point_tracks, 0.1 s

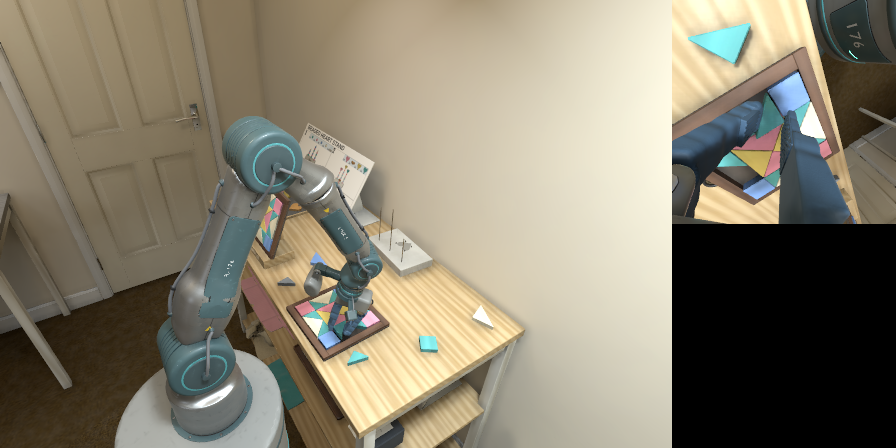R -5 272 1034, -27 77 58, -94 -35 2, 28. Base. Camera 840, -1 -84 -55
0: (346.1, 294.6, 0.965)
1: (341.4, 326.8, 1.034)
2: (324.9, 320.6, 1.035)
base: (0.000, 0.000, 0.000)

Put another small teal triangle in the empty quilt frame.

0: (345.8, 296.0, 0.968)
1: (340.2, 327.7, 1.037)
2: (325.6, 322.2, 1.038)
